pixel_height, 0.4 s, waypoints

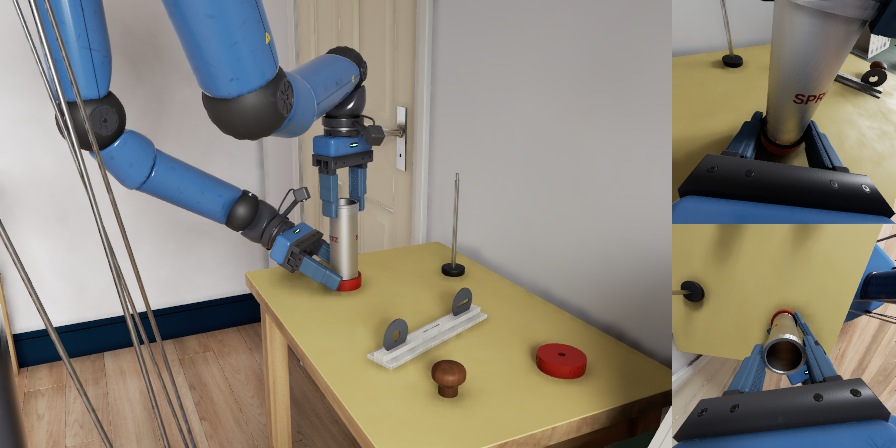R 9 278 991, 0 100 0, -73 0 -69, 52. L 4 401 993, 82 42 -38, -42 0 -91, 59. Camera 421, 0 30 95, 100 2 0

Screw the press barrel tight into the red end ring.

R343205144501599500495 L341273020501499501484
